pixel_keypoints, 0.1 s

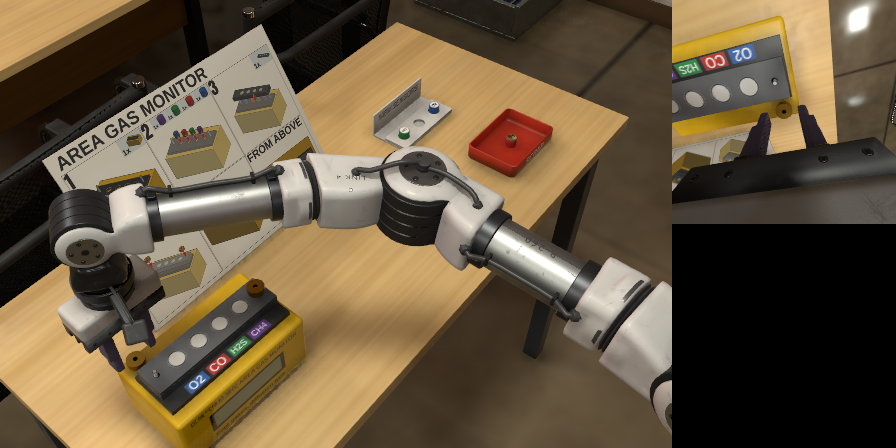R -258 157 942, 3 68 73, -67 55 -49, 38. Base. Camera 925, -4 -68 -73

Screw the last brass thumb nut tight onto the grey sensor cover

R273598504314665503277707504 B500500500
